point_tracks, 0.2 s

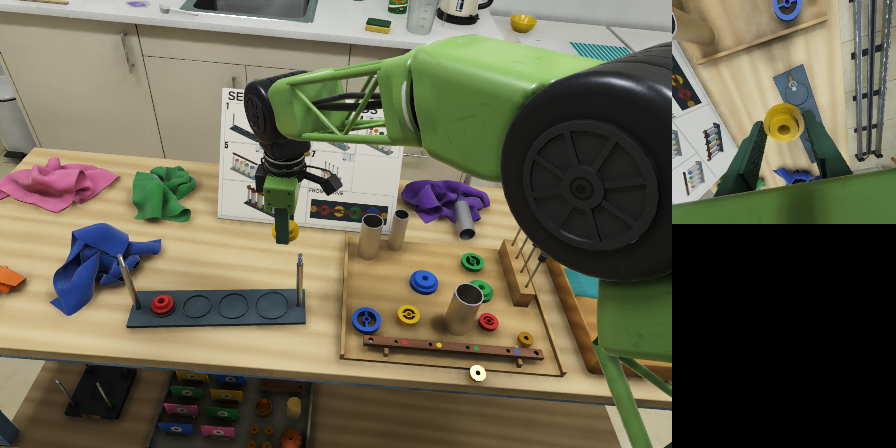R -90 11 810, -7 73 68, -7 68 -73, 47. Base. Camera 760, 8 -73 -68
0: (283.7, 174.9, 0.728)
1: (287.1, 216.6, 0.834)
2: (281.3, 242.5, 0.785)
base: (0.000, 0.000, 0.000)

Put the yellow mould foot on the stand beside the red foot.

0: (250.8, 177.4, 0.716)
1: (257.5, 221.3, 0.818)
2: (250.8, 243.7, 0.777)
